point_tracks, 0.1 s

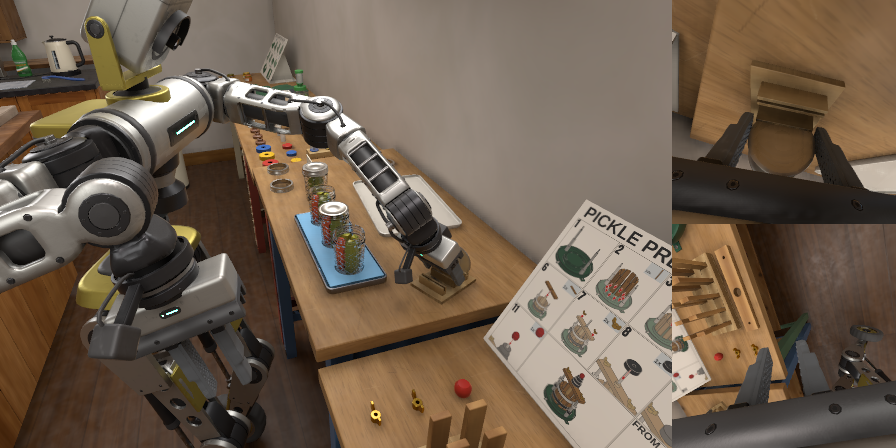R -114 156 440, 32 84 44, -93 36 -2, 28. L 215 93 860, 45 54 71, -63 -37 68, 66. Base. Camera 1413, -3 -86 -50
0: (166.4, 284.6, 0.387)
1: (245.9, 366.6, 0.441)
2: (202.3, 383.9, 0.440)
10: (424.1, 238.7, 0.774)
11: (425.8, 260.1, 0.889)
12: (460.0, 279.2, 0.831)
base: (0.000, 0.000, 0.000)

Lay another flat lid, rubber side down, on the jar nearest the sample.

0: (166.2, 284.5, 0.387)
1: (245.8, 366.7, 0.440)
2: (202.2, 383.9, 0.439)
10: (424.2, 238.3, 0.774)
11: (426.4, 260.2, 0.888)
12: (459.4, 278.7, 0.832)
